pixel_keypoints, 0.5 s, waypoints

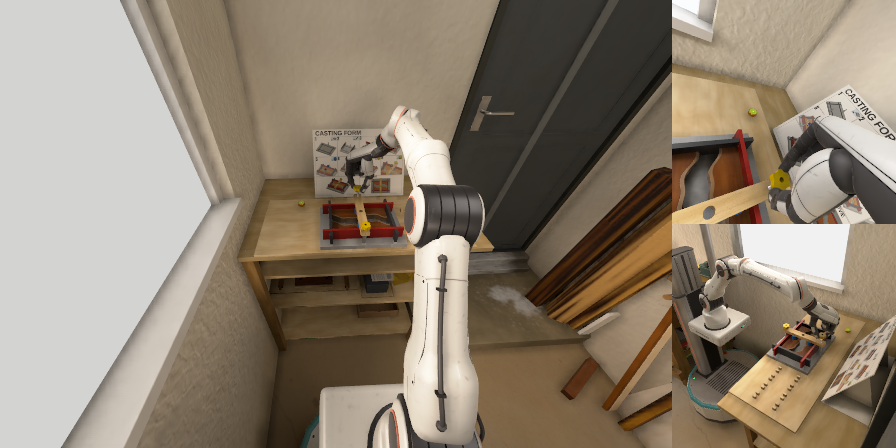R 87 -148 884, 0 76 65, -74 -44 51, 12, tips 21 43 176, 22 90 178, 10 64 89, -15 60 80, -31 59 72. Camera 601, 0 -76 -65

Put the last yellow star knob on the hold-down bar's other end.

R523406514523450516519447509t502513496i502487496m500499501r500500500l501500500
